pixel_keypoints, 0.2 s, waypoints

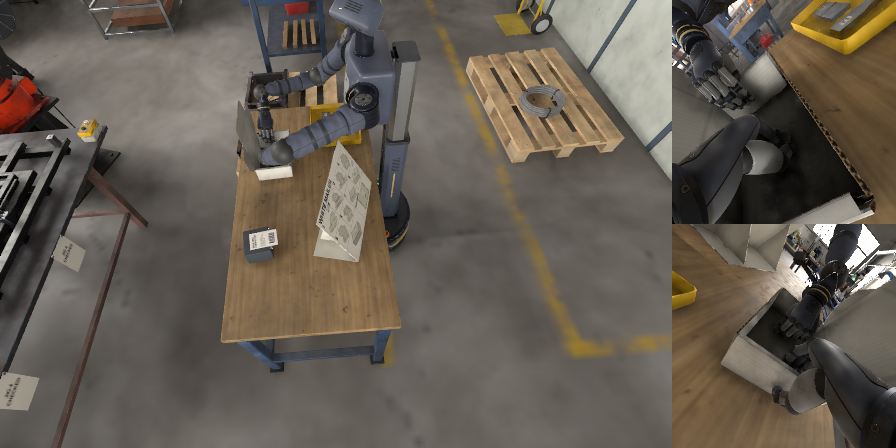R -331 -448 1757, 7 65 76, 10 75 -65, 27, tips 15 30 123, 21 71 125, 4 72 125, -12 72 121, -28 68 109. L -293 -292 1714, 6 50 86, 11 86 -50, 0, tips 34 -66 100, 20 -43 63, 5 -40 64, -10 -37 59, -22 -38 54. Base. Camera 1280, -6 -52 -85

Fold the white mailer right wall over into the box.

R431339505436368498436372504t500506499i500495499m500498500r500500500l500501500 L438392508443418507443414507t499515514i500500500m500500500r500500500l500501501 B500500500
